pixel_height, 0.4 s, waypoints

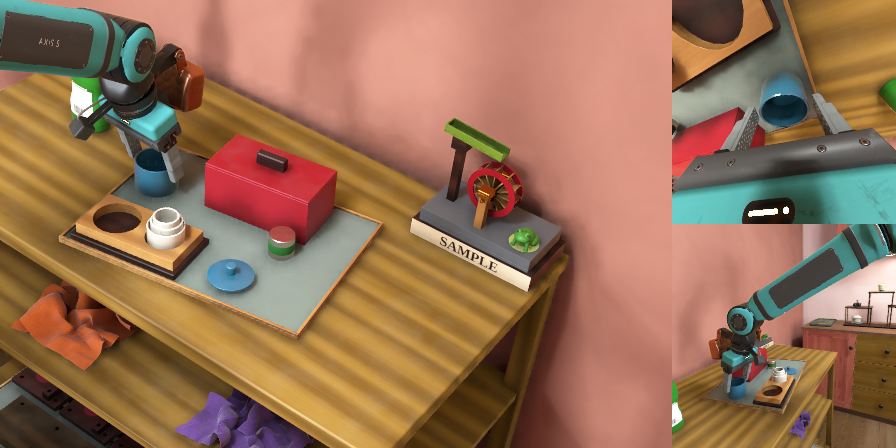R -178 976 1344, 18 96 23, -78 0 62, 76. Camera 1032, 6 62 78, 100 -9 0

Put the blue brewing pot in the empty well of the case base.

R153160056500501500484
